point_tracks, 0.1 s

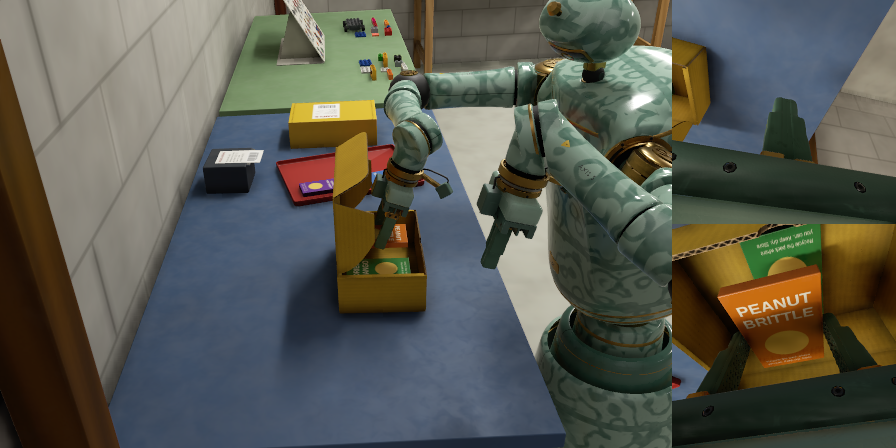R 87 15 1327, -29 82 49, -2 50 -86, 72. L 231 53 1009, -21 85 48, 2 49 -87, 0. Base. Camera 768, -5 -87 -50
0: (399.9, 178.4, 1.268)
1: (378.3, 219.0, 1.366)
2: (380.0, 242.8, 1.287)
10: (516.6, 187.7, 0.951)
11: (490.6, 261.7, 1.000)
12: (487.7, 254.6, 1.017)
base: (0.000, 0.000, 0.000)

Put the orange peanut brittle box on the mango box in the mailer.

0: (398.8, 202.5, 1.282)
1: (377.2, 241.3, 1.379)
2: (378.8, 265.6, 1.301)
10: (516.8, 187.6, 0.951)
11: (490.7, 261.5, 1.000)
12: (487.8, 254.3, 1.017)
